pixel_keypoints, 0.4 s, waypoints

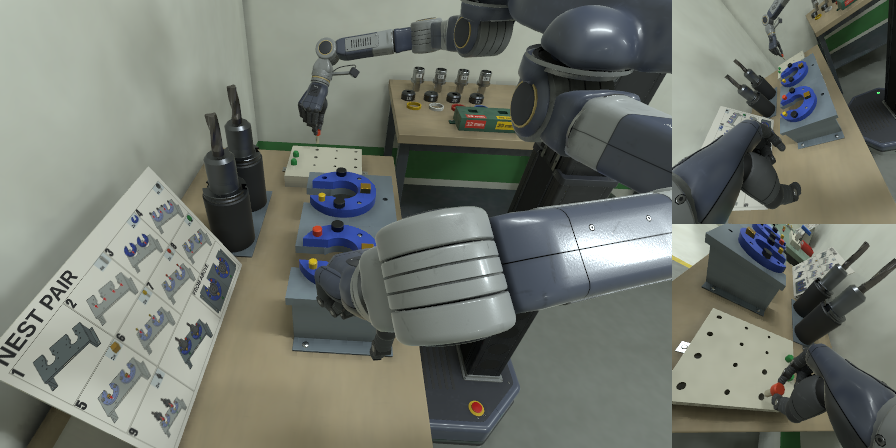R -62 -306 1212, -3 77 64, -39 58 -71, 6, tips 15 31 124, 17 60 125, 7 44 67, -10 40 59, -21 40 54. L 35 116 433, -3 77 64, 29 62 -73, 34, tips 15 -13 124, 15 -80 125, 6 -44 74, -10 -40 66, -21 -39 59. Base. Camera 656, 3 -77 -64

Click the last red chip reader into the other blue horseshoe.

R481267422482328425479330429t501515496i502485495m500500497r500501498l500501498 L539536499536675504522623496t500500500i500500500m500500499r500500499l500500499 B500500500
